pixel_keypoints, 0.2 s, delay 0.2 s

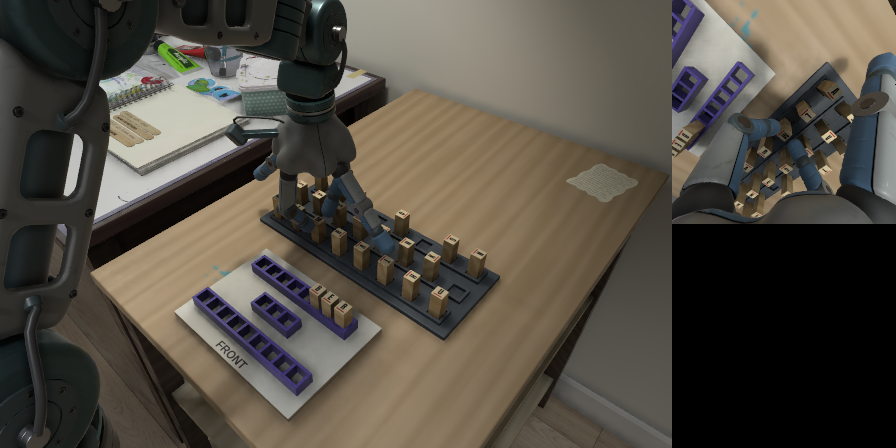R -26 -14 692, 3 76 65, 68 -49 55, 21, tips 0 -20 158, 124 0 138, 0 20 158, -124 0 138. Base. Camera 499, -3 -76 -65

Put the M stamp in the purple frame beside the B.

R476382507472499509490481505t500503500i499500500m500497500r500500500 B500500500
